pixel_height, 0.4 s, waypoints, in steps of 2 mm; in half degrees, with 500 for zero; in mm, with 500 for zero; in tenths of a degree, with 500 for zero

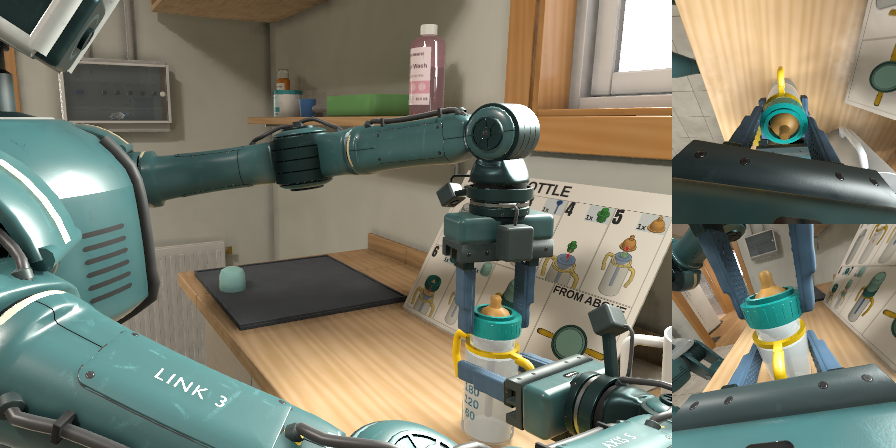R 180 279 573, -50 9 86, 86 -1 50, 59. L 180 222 573, 1 100 -2, 97 -1 23, 58. Base. Camera 1244, 0 19 98, 100 0 0

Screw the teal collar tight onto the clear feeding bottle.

R489364482500500500487 L493326506500500500486 B500500500
